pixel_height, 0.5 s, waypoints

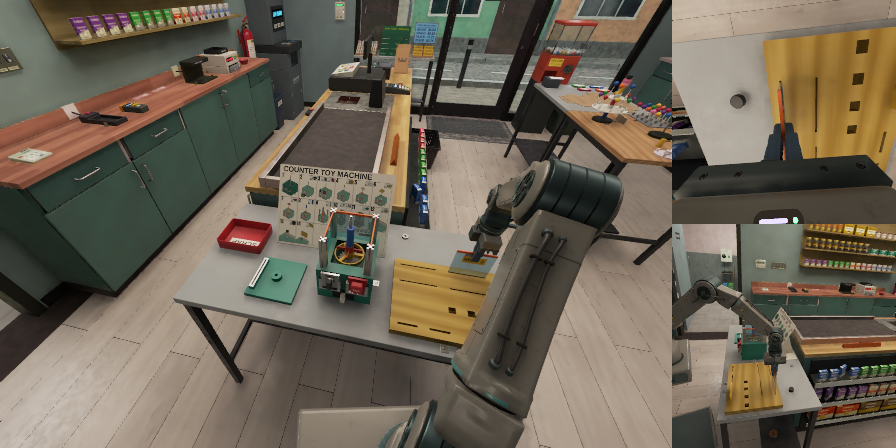R 438 639 567, 0 100 2, -22 2 -98, 3. Base. Head -1 41. Camera 734, 0 66 75, 100 0 0

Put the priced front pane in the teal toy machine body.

R445230226500500500497 E499500
